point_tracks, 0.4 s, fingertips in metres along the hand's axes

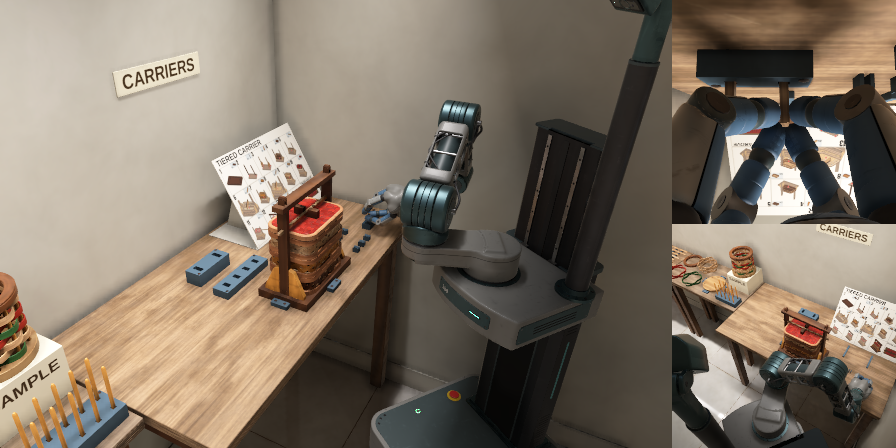R 110 -40 1699, -74 31 59, -67 -30 -68, 9, tips 0 -17 157, 18 0 157, 0 12 159, -10 0 159. Base. Camera 1646, 2 -87 -49
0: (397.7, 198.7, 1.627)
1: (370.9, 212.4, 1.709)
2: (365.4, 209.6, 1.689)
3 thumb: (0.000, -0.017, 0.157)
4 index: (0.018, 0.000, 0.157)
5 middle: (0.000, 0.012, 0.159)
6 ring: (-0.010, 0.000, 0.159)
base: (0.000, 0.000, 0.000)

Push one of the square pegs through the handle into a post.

0: (398.1, 191.0, 1.613)
1: (370.2, 204.7, 1.691)
2: (366.4, 202.7, 1.678)
3 thumb: (0.000, -0.004, 0.151)
4 index: (0.001, 0.000, 0.148)
5 middle: (0.000, -0.008, 0.146)
6 ring: (0.011, 0.000, 0.145)
